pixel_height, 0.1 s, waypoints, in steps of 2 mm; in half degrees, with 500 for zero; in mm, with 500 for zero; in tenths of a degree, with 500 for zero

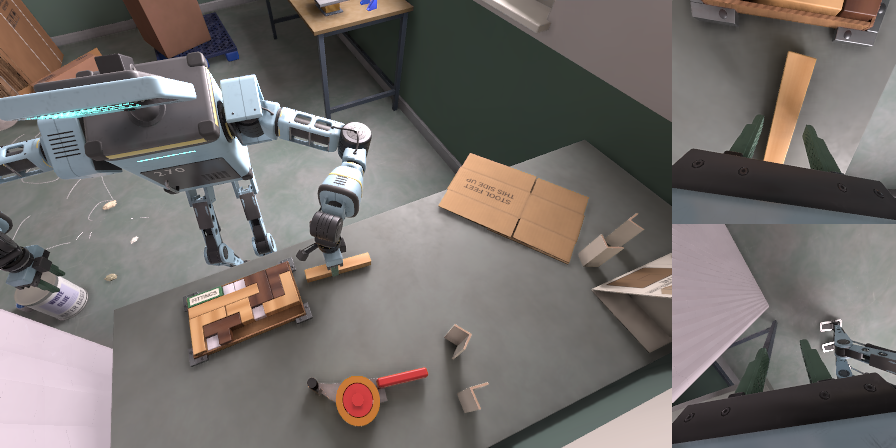R -904 829 393, -1 100 0, -20 0 98, 44. L -68 880 451, 0 100 0, -27 0 96, 55. Base. Camera 1731, -5 82 56, 100 6 0

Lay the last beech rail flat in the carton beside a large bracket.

R055280451500499501500 L332264421500499500491 B500500500
